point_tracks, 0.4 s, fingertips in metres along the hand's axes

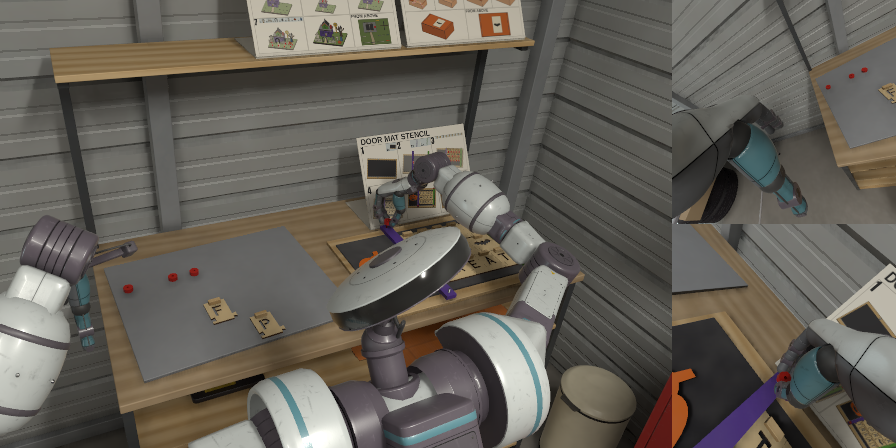R 167 -14 1863, -5 84 54, -76 -38 53, 14, tips 22 42 152, 30 77 154, 6 75 153. L -470 170 1041, -6 85 52, 65 43 -62, 119, tips 21 14 152, 30 -130 154, 6 -130 154. Base. Camera 1021, 6 -85 -53
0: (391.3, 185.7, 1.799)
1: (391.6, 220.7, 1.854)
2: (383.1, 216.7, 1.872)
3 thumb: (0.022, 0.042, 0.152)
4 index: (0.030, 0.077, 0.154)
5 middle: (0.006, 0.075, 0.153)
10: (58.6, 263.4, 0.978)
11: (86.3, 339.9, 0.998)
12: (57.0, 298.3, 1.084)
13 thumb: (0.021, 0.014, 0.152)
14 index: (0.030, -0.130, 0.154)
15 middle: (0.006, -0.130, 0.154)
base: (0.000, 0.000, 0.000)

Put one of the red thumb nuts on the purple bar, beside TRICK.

0: (390.9, 185.8, 1.801)
1: (389.5, 220.0, 1.860)
2: (384.5, 217.6, 1.870)
3 thumb: (0.023, 0.062, 0.146)
4 index: (0.029, 0.062, 0.148)
5 middle: (0.006, 0.069, 0.150)
10: (58.7, 263.3, 0.978)
11: (86.3, 339.8, 0.998)
12: (57.1, 298.2, 1.084)
